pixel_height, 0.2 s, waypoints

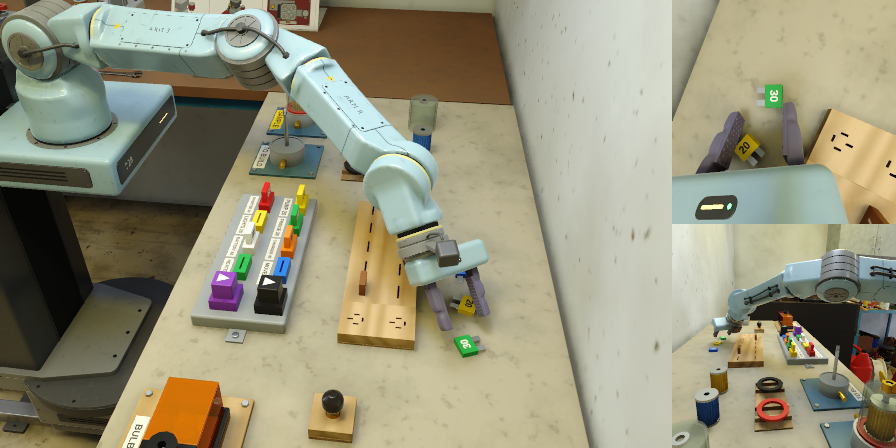R 145 586 559, 31 71 -63, -90 0 -44, 48. Camera 620, 0 61 79, 100 0 0

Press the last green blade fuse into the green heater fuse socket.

R451332019500500499500
